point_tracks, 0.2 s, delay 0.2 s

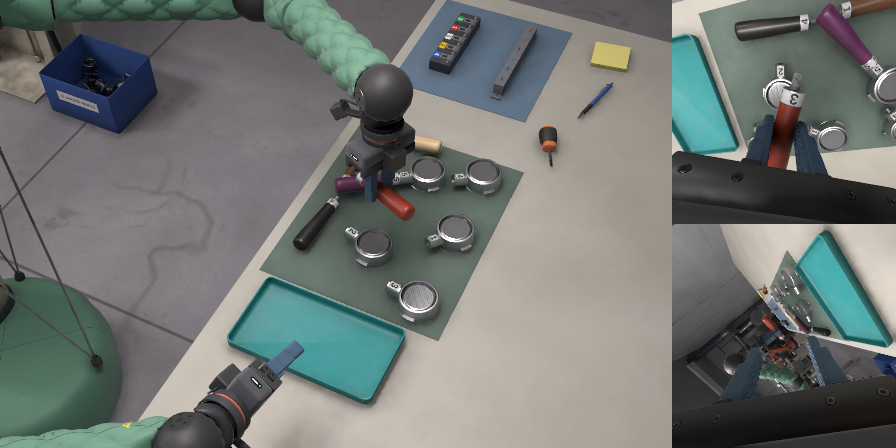R -74 195 1266, 52 -39 76, -48 60 64, 54. L 72 -59 1525, -1 68 73, 77 -46 44, 25. Camera 1291, -3 -64 -77
0: (231.0, 408.1, 1.175)
1: (294.5, 347.9, 1.242)
2: (271.3, 374.4, 1.289)
10: (380.6, 135.1, 1.438)
11: (387.4, 182.6, 1.535)
12: (367.6, 194.3, 1.515)

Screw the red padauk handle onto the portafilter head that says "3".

0: (230.9, 407.5, 1.175)
1: (287.2, 341.6, 1.245)
2: (278.2, 379.6, 1.286)
10: (361.3, 190.3, 1.364)
11: (360.8, 247.7, 1.444)
12: (348.4, 247.9, 1.442)
